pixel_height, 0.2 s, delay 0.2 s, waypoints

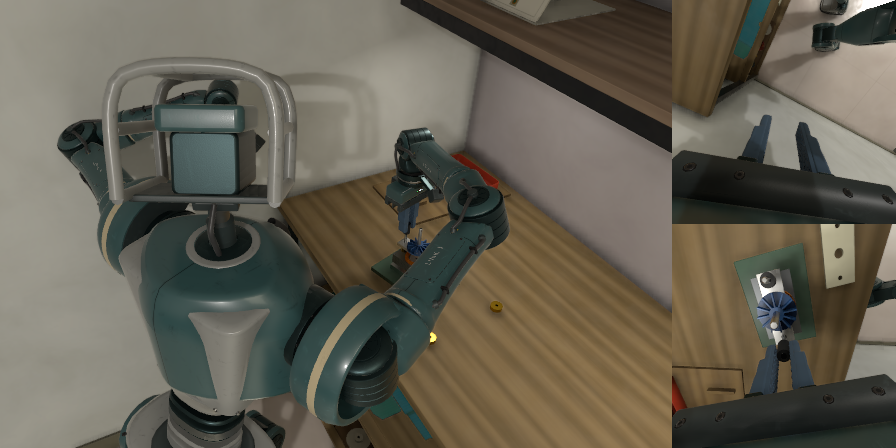R 165 791 1000, 0 100 0, -75 0 -66, 15. L -224 709 1037, 0 100 0, -75 0 -66, 32. Base. Camera 930, 0 62 78, 100 -1 0

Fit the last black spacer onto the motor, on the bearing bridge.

R405230120500501500495 L233183221500499500500 B500500500
